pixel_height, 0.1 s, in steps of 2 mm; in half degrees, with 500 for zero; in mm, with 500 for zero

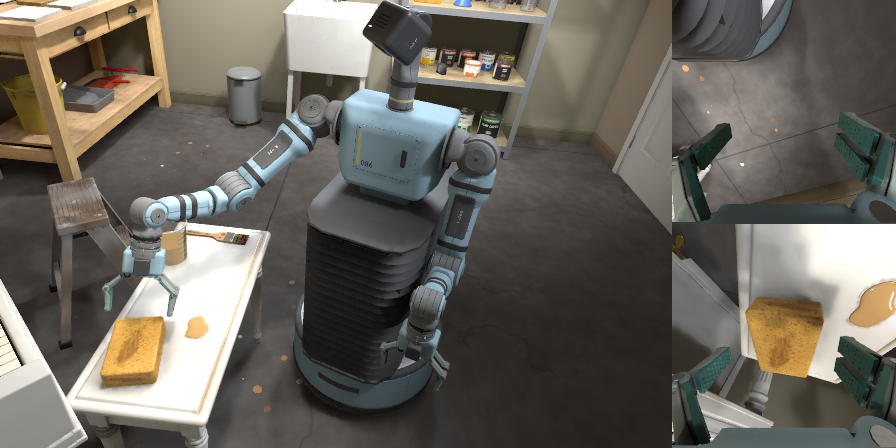R -392 797 747, -9 90 -43, 97 17 16, 120. L 240 901 693, 0 100 0, 91 0 -41, 120. Camera 1382, 4 57 82, 100 -7 0

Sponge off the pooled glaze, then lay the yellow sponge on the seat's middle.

R139313291500500500501 L409372240
